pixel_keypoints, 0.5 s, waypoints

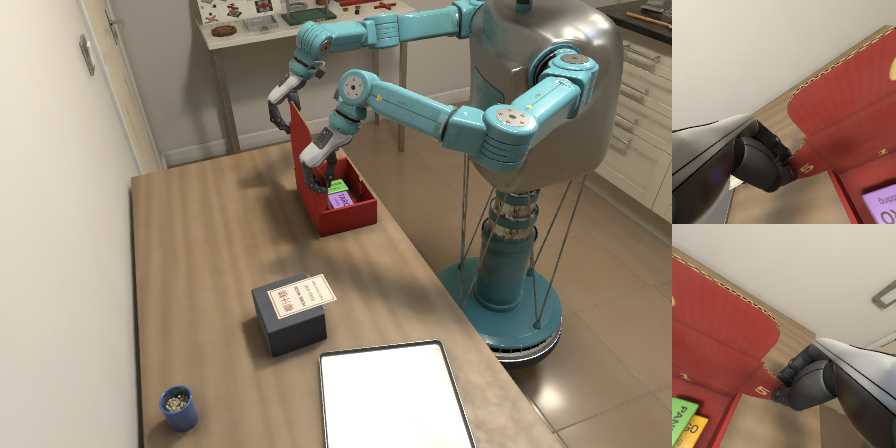R -117 -247 1285, 18 82 55, -98 18 5, 0, tips 14 40 124, 21 53 126, 4 56 125. L -29 -84 1070, 10 70 71, 84 -44 31, 0, tips 14 -37 124, 21 -50 125, 4 -51 126. Base. Camera 769, -6 -78 -62

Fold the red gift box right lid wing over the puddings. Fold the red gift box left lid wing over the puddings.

R452288502468357488462358495t502513496i499492497m500497499 L487368511495424522491433519t502490497i500505498m500505498 B500500500
